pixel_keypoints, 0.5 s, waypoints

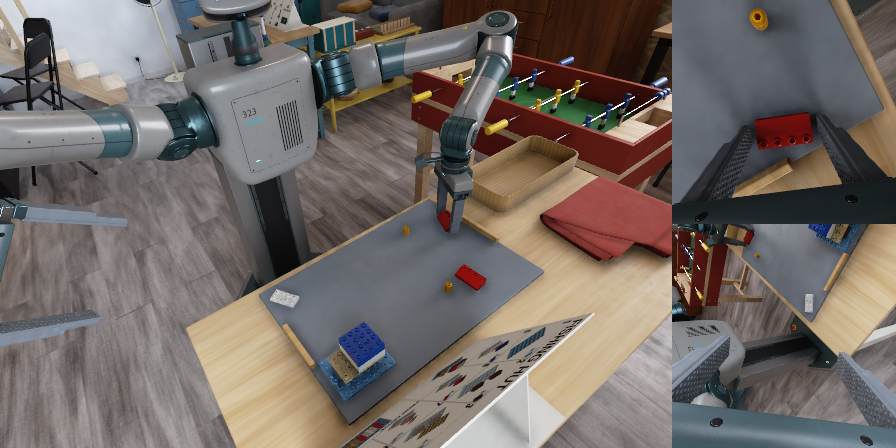R -313 61 505, 42 6 91, -32 94 9, 128. L 307 -14 1051, 9 75 65, -18 -63 75, 78. Camera 732, -10 -75 -65

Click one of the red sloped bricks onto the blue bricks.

L614432483606474475613498494
